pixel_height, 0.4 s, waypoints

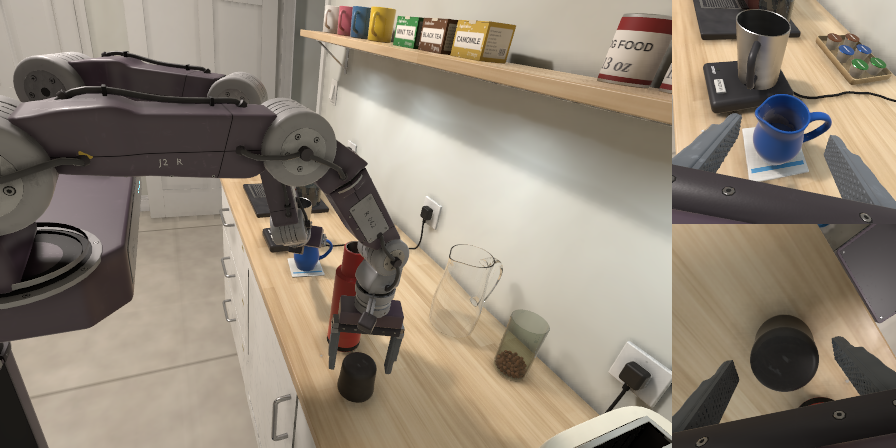R 111 579 537, 0 100 0, -100 0 0, 99. L -27 519 891, 10 57 81, 99 0 -12, 88. Camera 647, 5 46 89, 99 -11 0

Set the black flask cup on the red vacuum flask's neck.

R357373035500500499500 L304238128500500500500
